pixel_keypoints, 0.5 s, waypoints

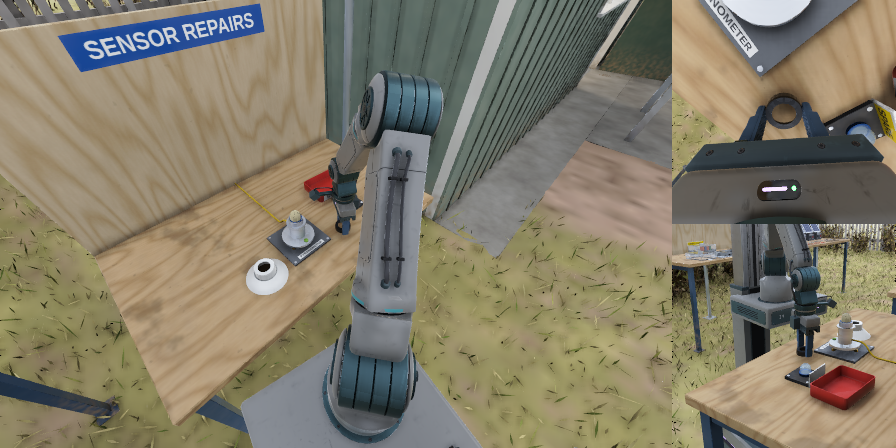R 23 3 894, 0 67 74, -25 -72 65, 50. Base. Camera 694, 0 -67 -74

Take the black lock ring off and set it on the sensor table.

R507465516509519508502491521 B500500500
